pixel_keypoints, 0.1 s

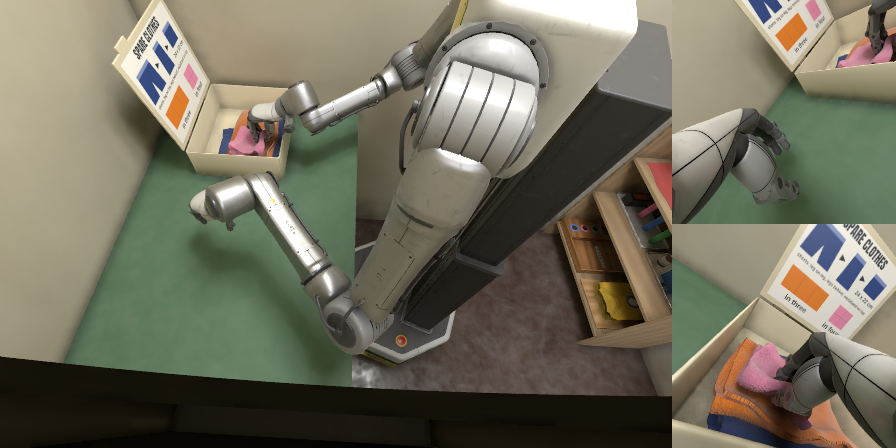R -248 -282 1075, -23 45 86, -94 -32 -9, 7, tips 16 35 135, 26 57 136, 7 59 136, -11 57 132. L -303 -11 866, -4 50 87, 84 48 -24, 48, tips 13 -18 134, 25 -83 135, 6 -83 135, -11 -84 131. Base. Camera 1654, 3 -50 -87

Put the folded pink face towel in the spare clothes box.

R425329500431374501417366499t499490499i500519501m500518500r500518500 L371453500396502499374482501t500501500i500500500m500499500 B500500500
